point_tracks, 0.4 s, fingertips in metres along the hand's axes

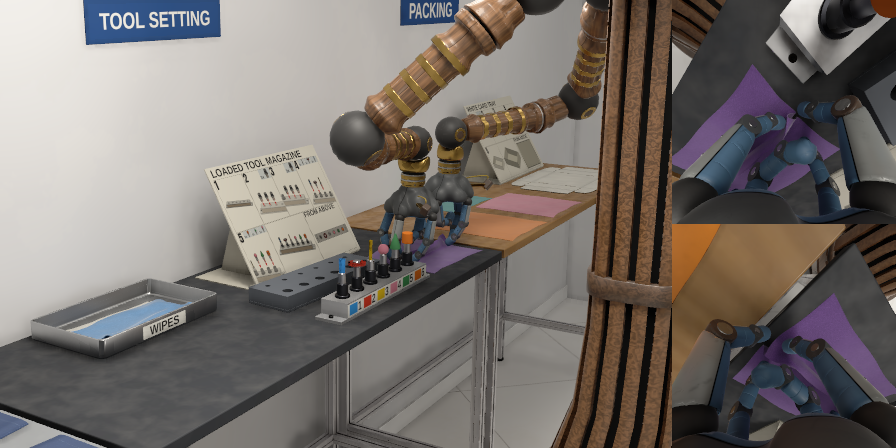R 288 38 2440, -2 96 27, -54 21 -81, 0, tips 0 -40 179, 10 0 179, 0 -26 113, -45 0 179. L 180 80 2274, -3 97 24, -54 18 -82, 0, tips 0 40 179, 10 0 179, 0 26 113, -45 0 179. Base. Camera 648, 0 -97 -24
0: (446.8, 193.3, 2.408)
1: (446.1, 236.7, 2.449)
2: (442.7, 238.4, 2.432)
3 thumb: (0.000, -0.040, 0.179)
4 index: (0.010, 0.000, 0.179)
5 middle: (0.000, -0.026, 0.113)
6 ring: (-0.045, 0.000, 0.179)
10: (410.6, 208.2, 2.246)
11: (406.2, 256.6, 2.266)
12: (410.1, 254.9, 2.282)
13 thumb: (0.000, 0.040, 0.179)
14 index: (0.010, 0.000, 0.179)
15 middle: (0.000, 0.026, 0.113)
16 ring: (-0.045, 0.000, 0.179)
base: (0.000, 0.000, 0.000)

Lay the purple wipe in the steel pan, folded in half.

0: (443.4, 192.8, 2.414)
1: (442.6, 236.1, 2.454)
2: (439.2, 237.8, 2.438)
6 ring: (-0.044, 0.000, 0.179)
10: (406.3, 208.1, 2.252)
11: (402.0, 256.4, 2.272)
12: (405.9, 254.7, 2.289)
